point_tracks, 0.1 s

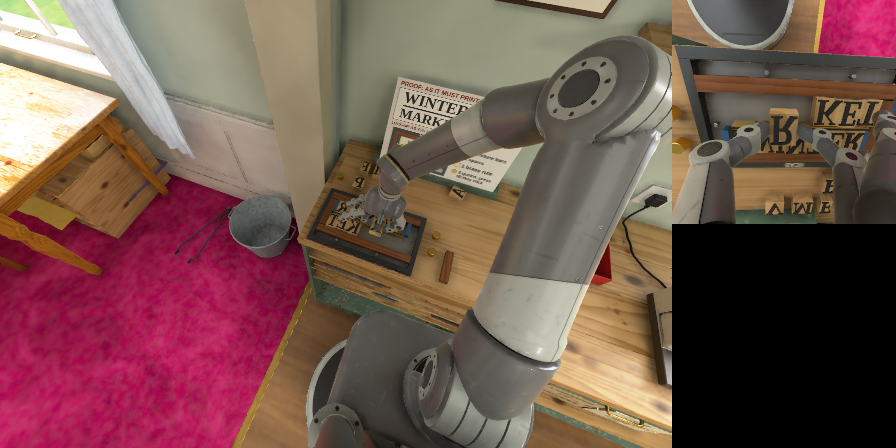R 133 0 913, -5 48 88, -92 -35 14, 35, tips 0 -31 176, 30 116 164, 0 27 178, -30 114 166. Base. Camera 878, 0 -50 -87
0: (384.2, 202.7, 0.808)
1: (385.1, 226.2, 0.909)
2: (368.7, 220.1, 0.917)
3: (0.000, -0.031, 0.176)
4: (0.030, 0.116, 0.164)
5: (0.000, 0.027, 0.178)
6: (-0.030, 0.114, 0.166)
base: (0.000, 0.000, 0.000)

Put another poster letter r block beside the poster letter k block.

0: (380.1, 205.8, 0.808)
1: (379.0, 228.2, 0.910)
2: (367.1, 223.7, 0.916)
3: (0.000, -0.028, 0.175)
4: (0.030, 0.115, 0.165)
5: (0.000, 0.024, 0.177)
6: (-0.030, 0.119, 0.161)
